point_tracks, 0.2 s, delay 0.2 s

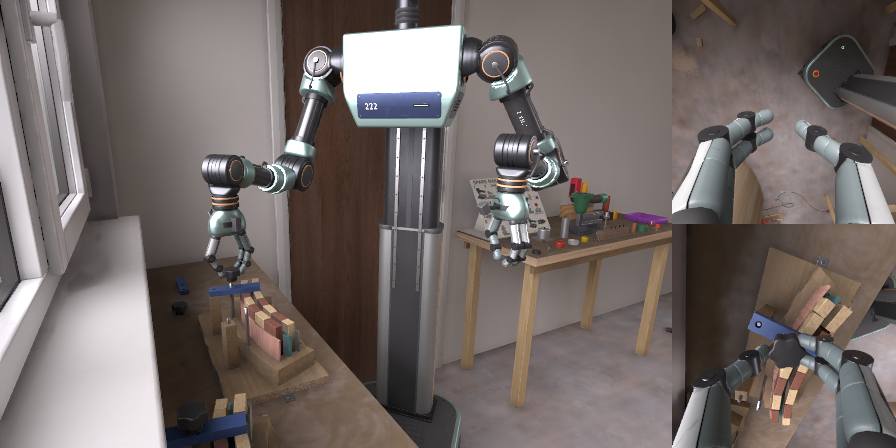R -249 107 984, 0 97 25, 68 -18 71, 28, tips 0 -23 145, 12 22 146, -12 23 146. L 375 73 932, 0 97 25, -33 -24 91, 23, tips 0 21 145, 12 -19 146, -12 -19 146. Base. Camera 1320, -1 -97 -25
0: (225.8, 219.0, 0.954)
1: (220.3, 271.3, 0.966)
2: (237.9, 265.9, 1.001)
3: (0.000, -0.023, 0.145)
4: (0.012, 0.022, 0.146)
5: (-0.012, 0.023, 0.146)
10: (508.8, 203.0, 0.902)
11: (496.7, 252.8, 0.952)
12: (510.2, 258.8, 0.912)
13: (0.000, 0.021, 0.145)
14: (0.012, -0.019, 0.146)
15: (-0.012, -0.019, 0.146)
base: (0.000, 0.000, 0.000)

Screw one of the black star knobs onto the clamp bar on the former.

0: (224.7, 219.6, 0.954)
1: (222.7, 271.0, 0.972)
2: (234.6, 267.0, 0.996)
3: (0.000, 0.002, 0.133)
4: (0.012, 0.002, 0.139)
5: (-0.012, 0.002, 0.139)
10: (508.5, 202.8, 0.902)
11: (496.3, 252.6, 0.953)
12: (510.1, 258.6, 0.912)
13: (0.000, 0.022, 0.145)
